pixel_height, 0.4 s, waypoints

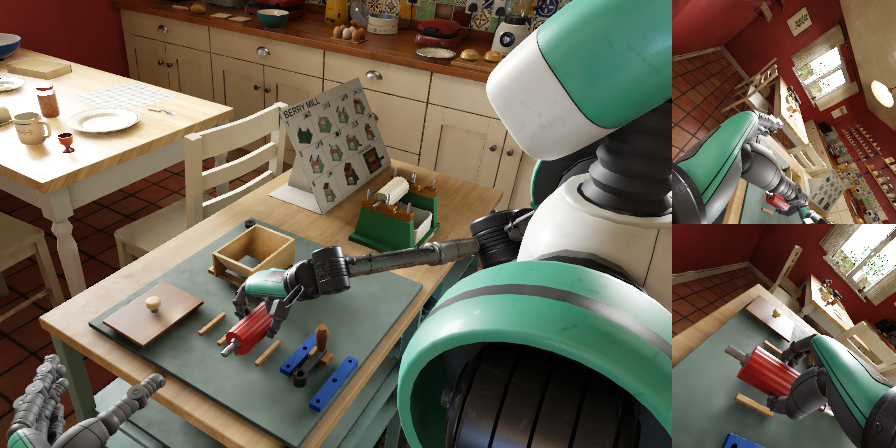R -110 661 721, -17 98 11, -83 -20 52, 44, tips 15 14 125, 23 72 125, 6 72 125, -10 40 61, -21 40 55. L -214 416 364, 23 -8 97, 97 -12 -23, 96, tips 15 12 123, 21 -106 124, 4 -106 125, -13 -107 122, -28 -104 102. Base. Camera 738, 3 52 85, 100 -5 0

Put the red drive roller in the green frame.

R256311101500500500486t503535491i499483496m500483494r500501497l500501498 L100376322 B500500500
